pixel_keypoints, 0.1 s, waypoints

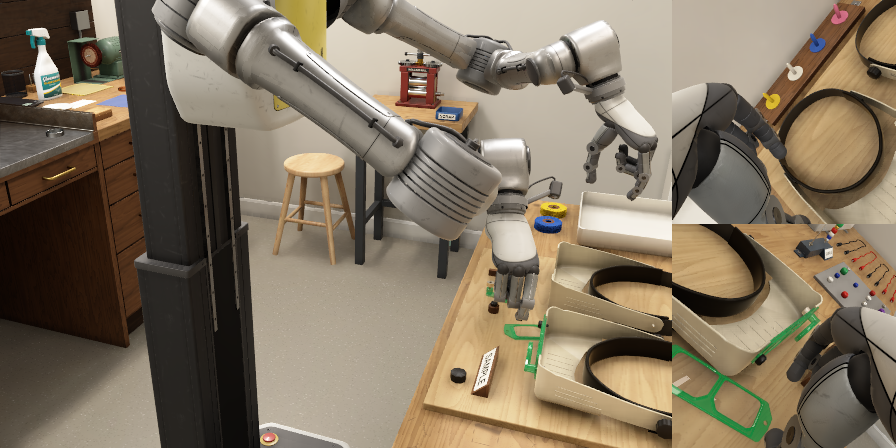R 283 132 1051, 0 91 40, -4 40 -91, 30, tips 15 19 122, 16 83 123, 6 47 80, -11 43 72. L 473 -68 1144, -10 85 51, -76 -40 51, 36, tips 13 -15 134, 17 -87 135, 7 -47 80, -11 -43 71. Base. Camera 1466, 0 -91 -40

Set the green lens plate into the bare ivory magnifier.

R687539508675626509682654506t500500500m500499500r499500499 L797342501756430501791449499t500501500i500499500m500500500r500500500 B501499500
